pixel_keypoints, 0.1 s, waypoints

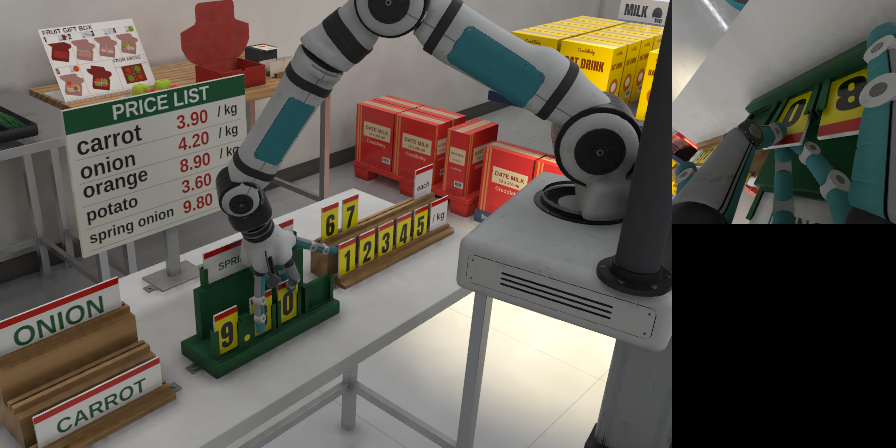R -95 114 1367, 27 68 68, -73 -31 60, 4, tips 0 -9 147, 105 -34 136, 7 8 148, -7 8 148, -105 -34 136. Base. Camera 809, 2 -90 -43

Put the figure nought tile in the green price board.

R429526500453590501446585499t500502499i501500499m498498499r502499499l498499498 B500500500
